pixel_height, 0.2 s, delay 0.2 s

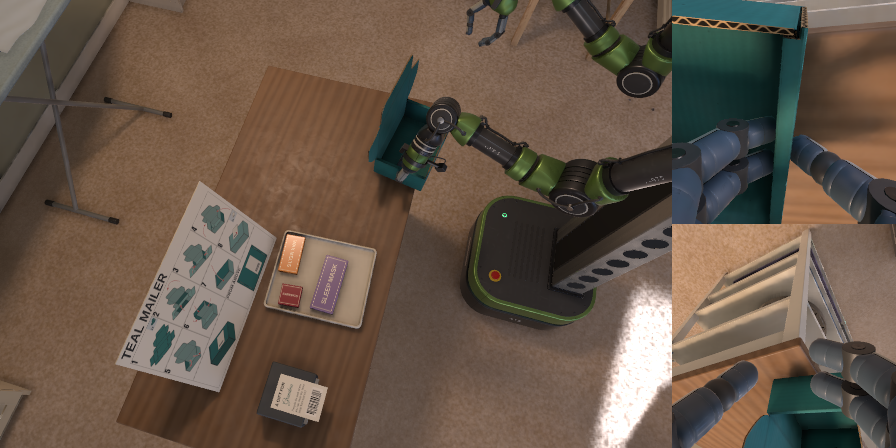R 394 1023 995, -33 93 -18, 77 15 -62, 31, tips 0 -25 145, 12 24 147, -12 24 146. L 170 1128 615, -18 97 17, -45 7 -89, 5, tips 0 11 145, 12 -11 146, -12 -11 147. Base. Camera 1197, -1 93 37, 100 1 0

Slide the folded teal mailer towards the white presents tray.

R476034174t500500500i500500500m500500500 L383180069500505500495t500489495i500508497m500511496 B500500500
